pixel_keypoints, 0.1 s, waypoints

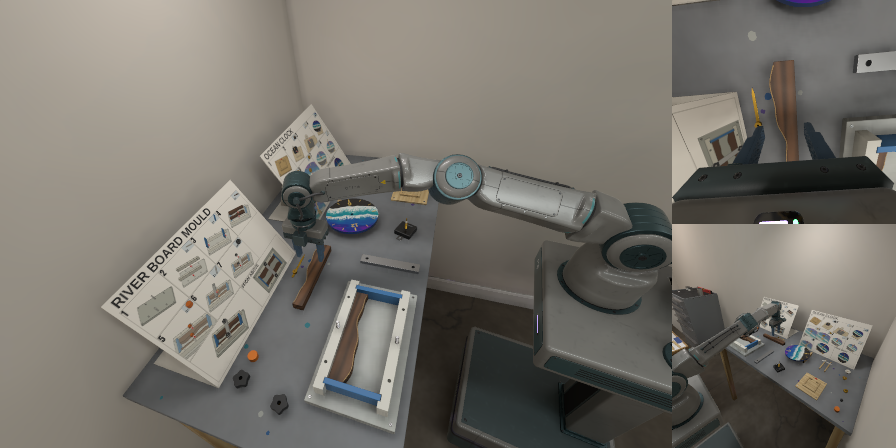R -73 85 857, 8 74 66, 94 16 -29, 56. Base. Camera 704, -9 -74 -66

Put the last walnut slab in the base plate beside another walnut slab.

R469508520463550518488557519
